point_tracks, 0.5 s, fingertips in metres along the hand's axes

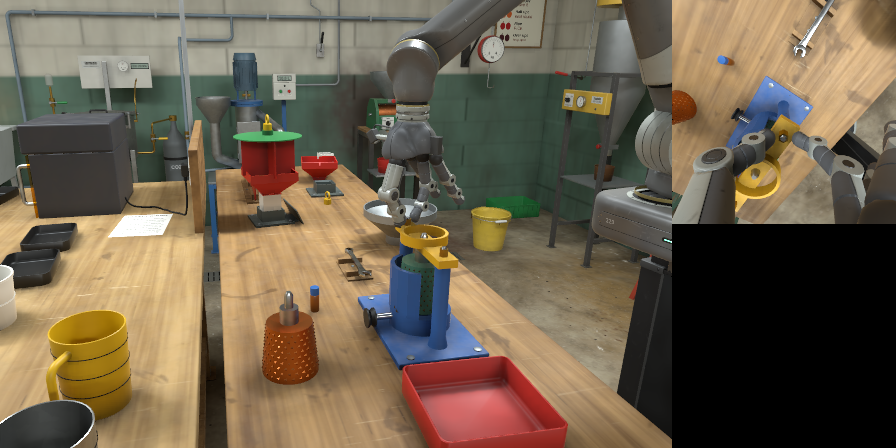R 138 -22 1009, 0 95 31, 73 -21 65, 22, tips 0 -24 176, 30 124 157, 0 21 178, -30 123 158. Camera 486, 0 -95 -30
0: (409.9, 149.3, 0.972)
1: (400.0, 213.8, 0.996)
2: (414.0, 209.6, 1.023)
3 thumb: (0.000, -0.024, 0.176)
4 index: (0.030, 0.124, 0.157)
5 middle: (0.000, 0.021, 0.178)
6 ring: (-0.030, 0.123, 0.158)

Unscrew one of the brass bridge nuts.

0: (409.9, 149.2, 0.972)
1: (403.7, 212.7, 1.003)
2: (410.5, 210.6, 1.016)
3 thumb: (0.000, -0.017, 0.176)
5 middle: (0.000, 0.010, 0.177)
6 ring: (-0.030, 0.125, 0.157)
